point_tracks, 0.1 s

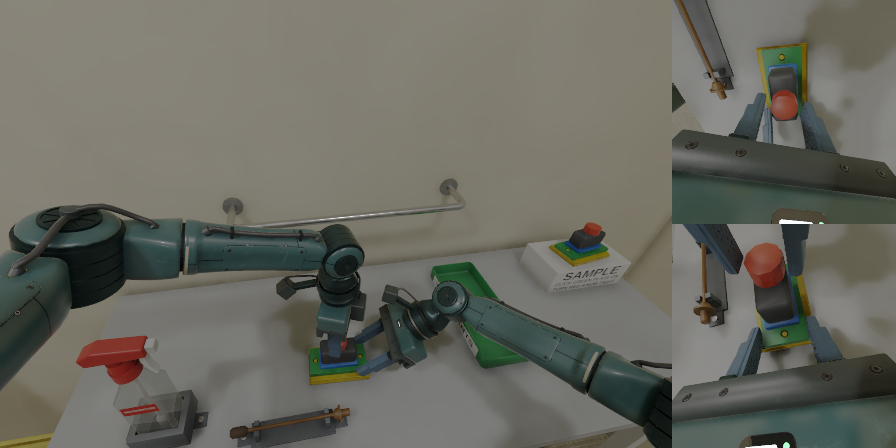R 50 255 624, -75 57 33, -11 -59 80, 53. L 4 208 583, 0 81 58, 21 -57 79, 43. Base. Head 0 37. Camera 1404, 0 -80 -60
0: (411.4, 324.5, 0.585)
1: (363.8, 371.4, 0.595)
2: (357.5, 337.0, 0.653)
10: (337.3, 291.7, 0.513)
11: (340.6, 322.6, 0.608)
12: (333.6, 352.3, 0.558)
base: (0.000, 0.000, 0.000)
head: (-0.002, 0.640)

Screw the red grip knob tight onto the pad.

0: (411.5, 324.4, 0.585)
1: (363.5, 368.9, 0.599)
2: (358.0, 339.1, 0.649)
10: (337.2, 291.8, 0.513)
11: (338.5, 331.5, 0.592)
12: (335.9, 342.4, 0.574)
head: (0.000, 0.640)
